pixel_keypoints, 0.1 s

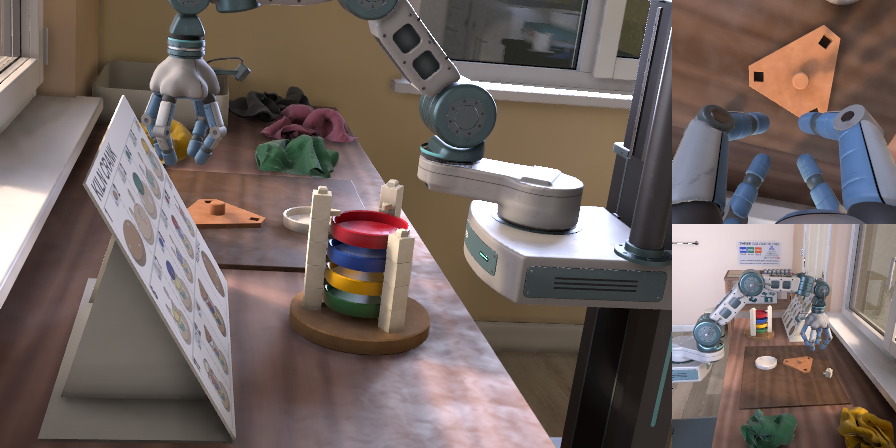R -256 -121 1561, -9 95 30, -38 25 -89, 51, tips 0 -35 157, 35 0 157, 0 35 157, -35 0 158. Camera 509, 9 -95 -31

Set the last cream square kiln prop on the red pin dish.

R336288530345386529321397531t500500500i501500500m500500500r500500500
